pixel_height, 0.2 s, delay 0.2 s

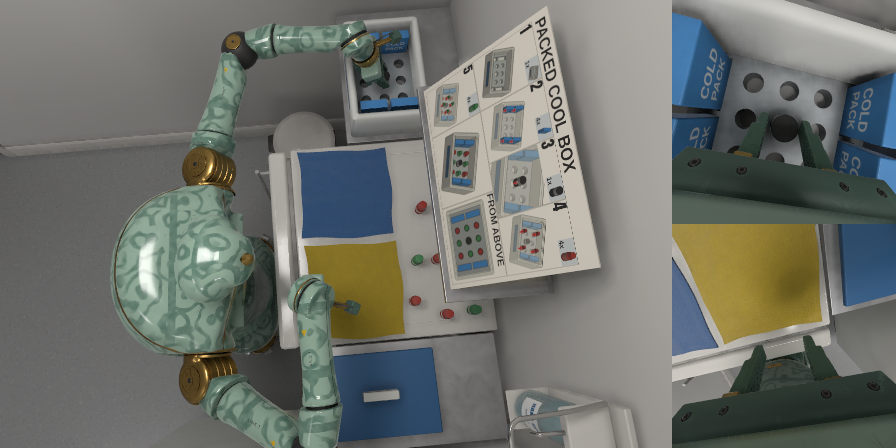R -48 1126 46, 0 100 0, 5 0 -100, 50. L 133 1205 674, 43 90 3, 9 0 -100, 41. Base. Camera 1277, 0 98 21, 100 0 0

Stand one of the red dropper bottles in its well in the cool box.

R315302152500500500500 L383074082500500500500 B500500500
